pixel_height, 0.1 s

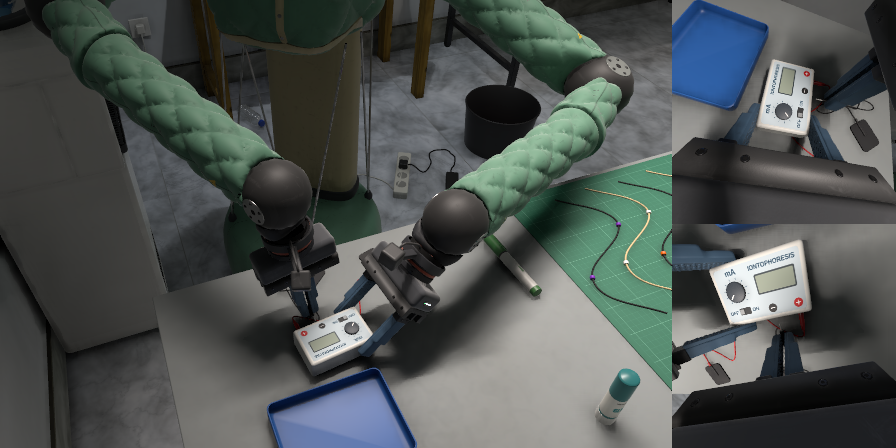R -42 684 543, 15 99 -6, -88 11 -46, 5. L 28 687 503, -63 70 -32, -46 0 89, 65. Camera 711, 0 69 72, 100 0 0

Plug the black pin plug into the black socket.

R308307027500500500495 L355327024500500500490
